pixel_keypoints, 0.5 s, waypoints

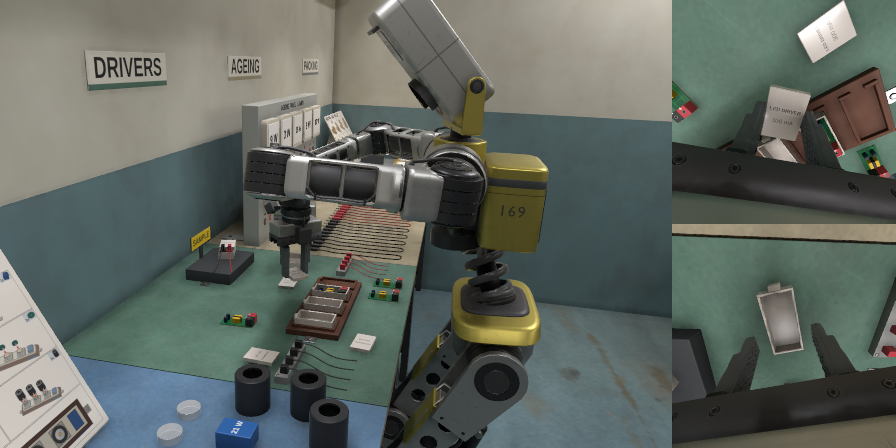R -113 60 1466, -3 96 29, 100 2 6, 58. L -95 107 1244, -4 95 29, 83 -13 54, 39. Base. Camera 545, 4 -96 -29

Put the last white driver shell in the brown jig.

R457469503443531503471533502 L488502504490570509483581499 B500500500
